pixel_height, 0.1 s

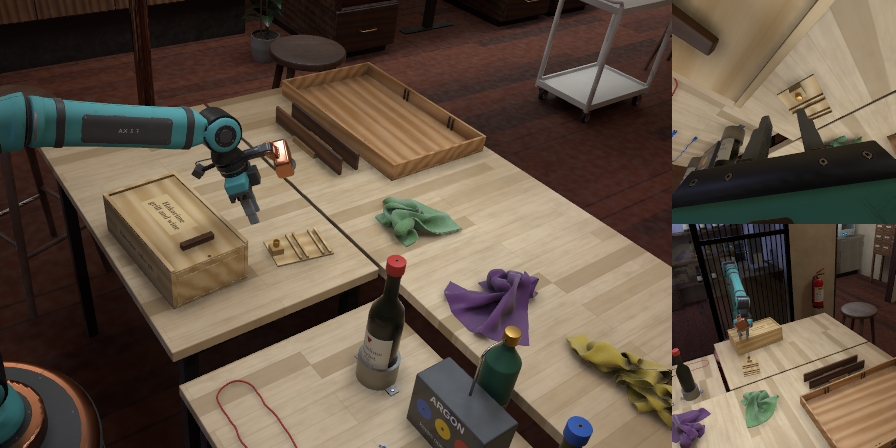R -110 920 1252, 35 94 0, -7 3 100, 36. Base. Camera 1063, 5 60 80, 100 -9 0

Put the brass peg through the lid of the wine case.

R267217108502525493500 B500500500
